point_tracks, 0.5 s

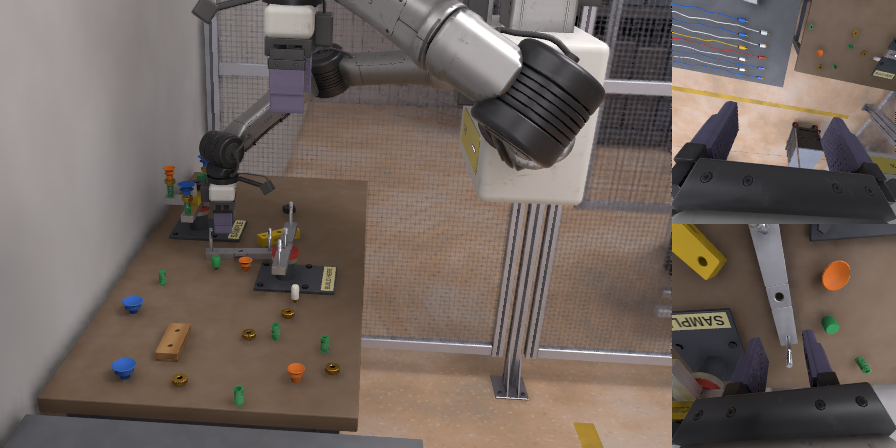R -251 -2 1628, -3 92 40, 7 40 -91, 41. L -54 -159 873, -4 92 40, 4 -40 92, 94. Base. Camera 1592, 4 -92 -40
0: (221.6, 171.8, 1.580)
1: (224.0, 217.0, 1.656)
2: (222.2, 227.8, 1.600)
10: (291.6, -13.8, 0.825)
11: (294.7, 80.2, 0.925)
12: (285.6, 102.1, 0.821)
base: (0.000, 0.000, 0.000)

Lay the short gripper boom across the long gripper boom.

0: (222.6, 195.6, 1.602)
1: (225.0, 239.3, 1.678)
2: (223.3, 250.6, 1.622)
10: (291.7, -13.8, 0.825)
11: (294.8, 80.2, 0.925)
12: (285.7, 102.1, 0.821)
